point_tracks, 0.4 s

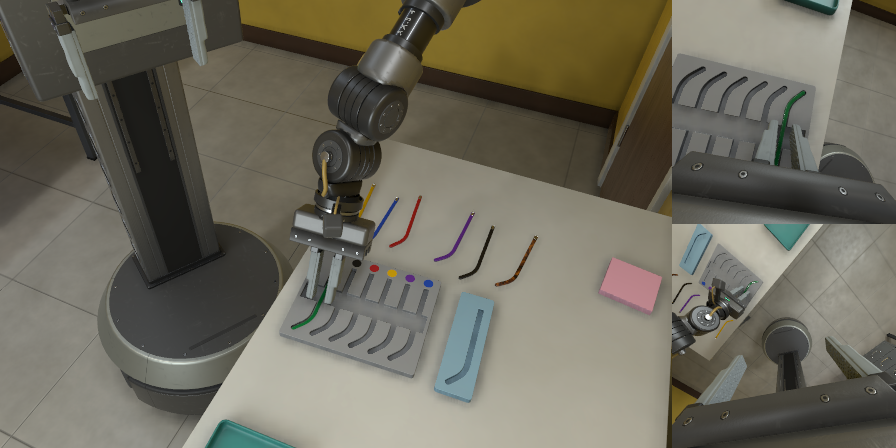R -200 -164 601, 0 68 73, -84 39 -37, 110. L -22 100 850, -18 93 31, -94 -25 23, 18. Camera 1514, 0 -68 -73
0: (112.4, -51.2, 0.513)
1: (201.9, 49.4, 0.625)
2: (82.4, 85.5, 0.577)
10: (334.8, 214.7, 0.813)
11: (308.7, 286.8, 0.855)
12: (332.5, 294.0, 0.846)

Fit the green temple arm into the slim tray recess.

0: (111.9, -51.7, 0.514)
1: (201.6, 49.0, 0.625)
2: (82.0, 85.1, 0.577)
10: (334.1, 216.3, 0.815)
11: (308.4, 288.2, 0.857)
12: (332.2, 295.3, 0.848)
